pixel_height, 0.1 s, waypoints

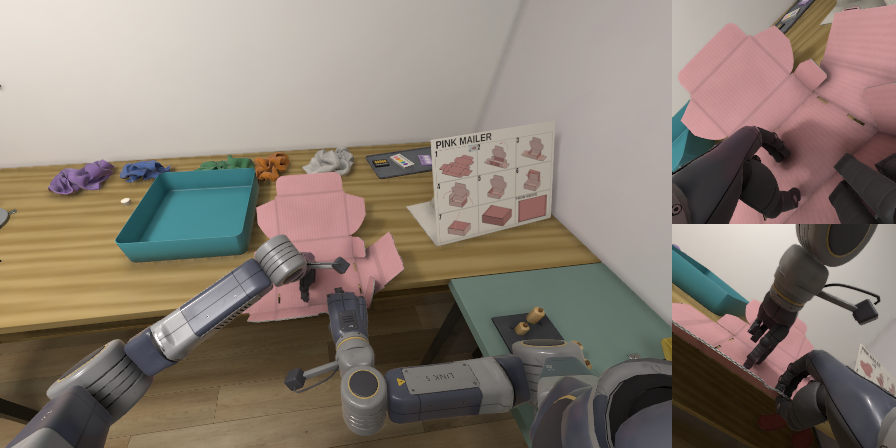R -1 569 319, -7 84 54, -10 -55 83, 0, tips 15 40 121, 22 53 122, 6 54 121, -10 40 63, -21 39 57. L -71 582 386, 1 99 -11, -4 -11 -99, 45, tips 15 -17 124, 24 -77 126, 6 -77 125, -10 -40 66, -21 -39 59. Base. Head -10 43. Camera 603, 0 69 73, 100 0 0

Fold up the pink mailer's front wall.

R334302036486500499500t503518493i499493498m500496499r500500496l501501497 L307290010497499501501t500500500i501500499m500501501r500500500l500500500 B500500500 E495501
